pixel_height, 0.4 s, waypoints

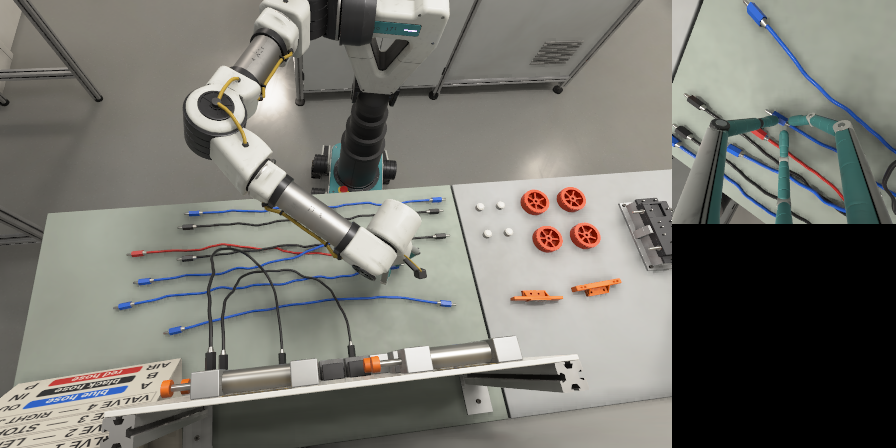R 189 879 247, 17 98 3, -97 18 -19, 17, tips 0 -16 198, 13 7 198, -13 7 198. Base. Camera 904, 6 93 37, 100 -6 0

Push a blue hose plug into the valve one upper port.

R389265015501501500508t500498501i504502501m496502501 B500500500
